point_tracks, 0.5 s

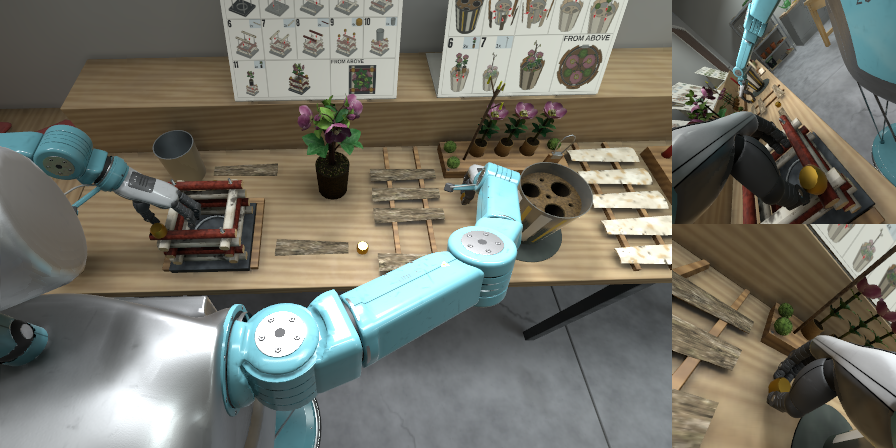R 351 -76 938, 0 51 86, 31 -82 48, 19, tips 16 30 124, 23 62 125, 6 66 125. L -337 -7 729, 1 52 86, -100 4 -2, 60, tips 14 -5 124, 24 -80 125, 7 -80 125. Base. Camera 787, -1 -51 -86
0: (480.9, 165.9, 0.835)
1: (464.1, 200.5, 0.928)
2: (466.0, 189.3, 0.947)
3: (0.016, 0.030, 0.124)
4: (0.023, 0.062, 0.125)
5: (0.006, 0.066, 0.125)
10: (147.4, 184.6, 0.626)
11: (154.9, 220.2, 0.729)
12: (193.4, 218.8, 0.730)
13: (0.014, -0.005, 0.124)
14: (0.024, -0.080, 0.125)
15: (0.007, -0.080, 0.125)
base: (0.000, 0.000, 0.000)

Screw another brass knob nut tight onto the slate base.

0: (481.1, 165.9, 0.834)
1: (464.6, 198.4, 0.932)
2: (465.8, 191.4, 0.943)
3: (0.018, 0.056, 0.114)
4: (0.021, 0.050, 0.121)
5: (0.006, 0.051, 0.119)
10: (145.7, 200.0, 0.609)
11: (156.3, 234.1, 0.712)
12: (190.5, 232.8, 0.713)
13: (0.017, -0.016, 0.125)
14: (0.023, -0.080, 0.125)
